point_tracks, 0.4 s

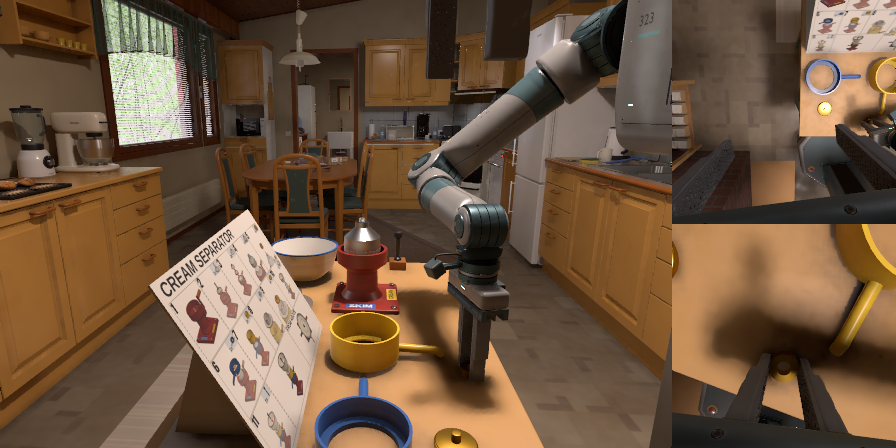R 240 253 777, 1 97 24, -17 -24 96, 34. L 99 -128 331, 1 97 24, -6 -24 97, 128. Base. Camera 449, -1 -97 -24
0: (474.4, 302.8, 0.748)
1: (477.2, 373.9, 0.751)
2: (463.0, 357.2, 0.803)
10: (475.9, -130.6, 0.303)
11: (437.5, 64.8, 0.403)
12: (508.9, 36.5, 0.259)
base: (0.000, 0.000, 0.000)

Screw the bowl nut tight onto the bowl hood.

0: (473.0, 280.0, 0.746)
1: (471.2, 346.5, 0.765)
2: (465.8, 340.7, 0.784)
10: (476.0, -130.7, 0.303)
11: (437.6, 64.7, 0.403)
12: (508.9, 36.4, 0.259)
